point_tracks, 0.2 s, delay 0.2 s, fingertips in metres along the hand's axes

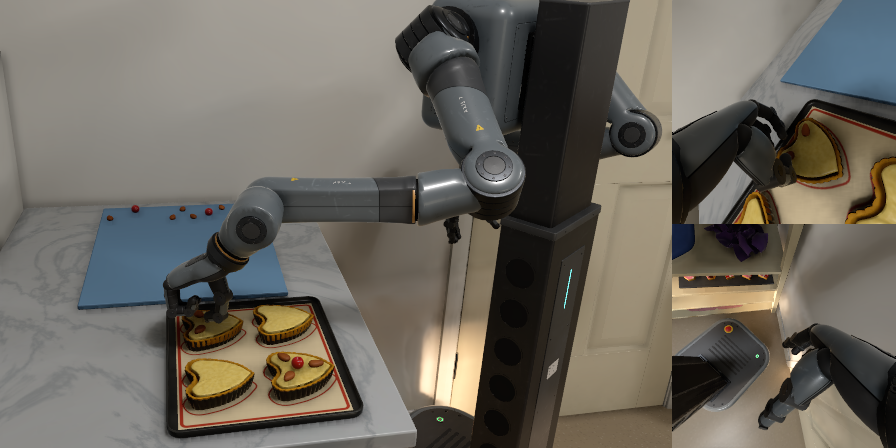R 340 18 1696, 34 94 -3, -77 30 56, 96, tips 17 -13 122, 29 106 123, 6 107 125, -18 107 121. L -221 153 1092, -4 92 38, 98 11 -18, 11, tips 18 -27 108, 26 -66 109, 6 -43 74, -13 -40 66. Base. Camera 1432, 4 -92 -38
0: (455.8, 184.6, 1.700)
1: (493.7, 223.2, 1.664)
2: (452.2, 236.8, 1.729)
3 thumb: (0.017, -0.013, 0.122)
4 index: (0.029, 0.106, 0.123)
5 middle: (0.006, 0.107, 0.125)
6 ring: (-0.018, 0.107, 0.121)
10: (192.9, 250.9, 1.047)
11: (205.3, 320.7, 1.090)
12: (186.7, 318.0, 1.095)
13 thumb: (0.018, -0.027, 0.108)
14 index: (0.026, -0.066, 0.109)
15 middle: (0.006, -0.043, 0.074)
16 ring: (-0.013, -0.040, 0.066)
base: (0.000, 0.000, 0.000)

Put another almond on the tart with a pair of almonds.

0: (455.8, 184.5, 1.701)
1: (493.6, 223.2, 1.664)
2: (452.1, 236.8, 1.729)
10: (186.5, 216.5, 1.109)
11: (198.6, 283.9, 1.152)
12: (180.8, 281.5, 1.157)
15 middle: (0.006, -0.043, 0.075)
